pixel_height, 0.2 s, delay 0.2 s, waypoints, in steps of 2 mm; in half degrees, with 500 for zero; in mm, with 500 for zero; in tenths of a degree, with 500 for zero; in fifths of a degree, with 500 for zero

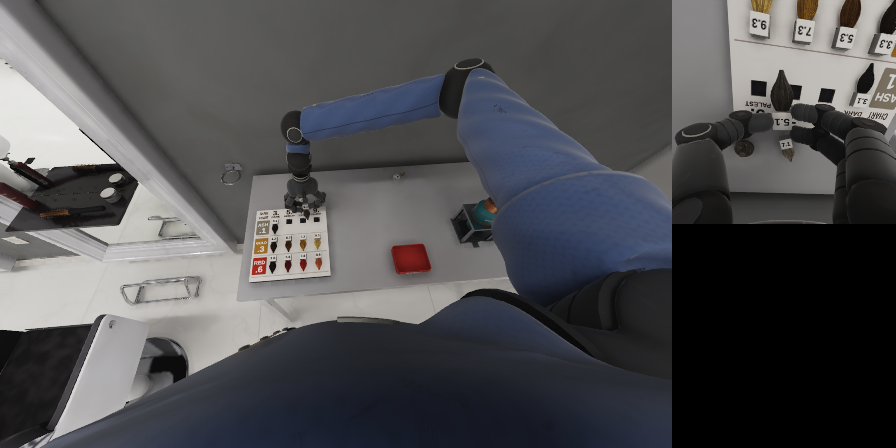R -127 766 535, -5 100 -2, -99 -5 -14, 19, tips 0 -24 159, 15 17 160, -15 18 160. Base. Head -9 59. Camera 1661, 0 86 51, 100 0 0

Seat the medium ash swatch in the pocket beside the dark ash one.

R287216434500513501486t500504499i500496499m500498499 B500500500 E501499
